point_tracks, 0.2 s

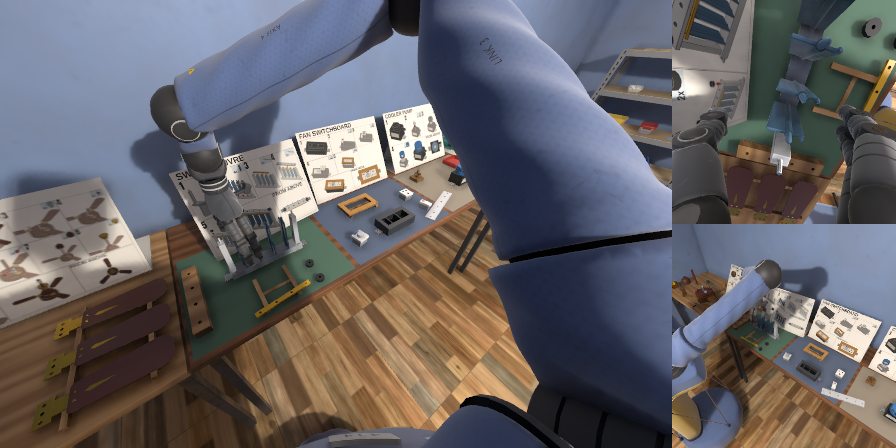R -287 47 651, -1 74 67, 74 46 -50, 149, tips 0 -88 178, 15 83 180, -15 86 180. Base. Camera 588, 0 -75 -66
0: (223.0, 206.4, 0.571)
1: (222.1, 225.6, 0.693)
2: (252.4, 254.5, 0.609)
3: (0.000, -0.088, 0.178)
4: (0.015, 0.083, 0.180)
5: (-0.015, 0.086, 0.180)
base: (0.000, 0.000, 0.000)

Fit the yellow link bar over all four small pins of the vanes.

0: (223.0, 206.3, 0.571)
1: (221.9, 225.4, 0.694)
2: (252.7, 254.7, 0.608)
3: (0.000, -0.091, 0.176)
4: (0.015, 0.091, 0.178)
5: (-0.015, 0.091, 0.178)
